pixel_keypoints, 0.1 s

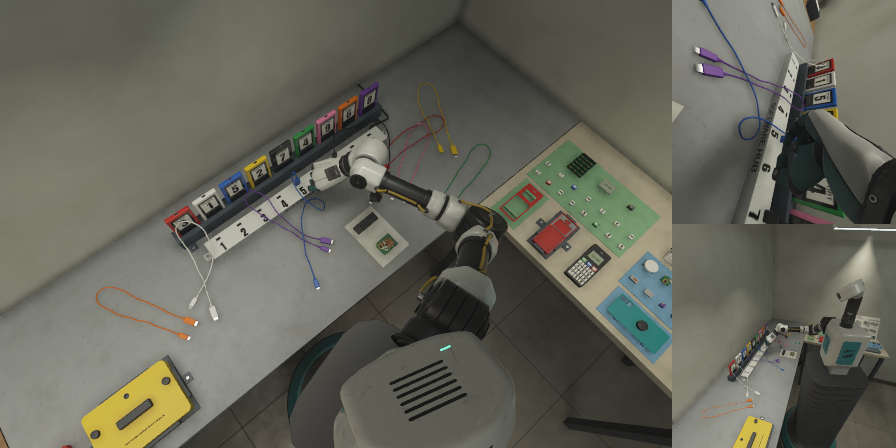R -39 -124 1190, -19 -5 98, -90 40 -16, 5, tips 18 32 105, 18 61 107, 6 44 74, -10 40 65, -21 39 59. Base. Camera 1143, 1 -38 -93

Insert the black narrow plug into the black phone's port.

R493425498496431500485437501t500499501i500502501m500500501r500500500l500499500 B500500500
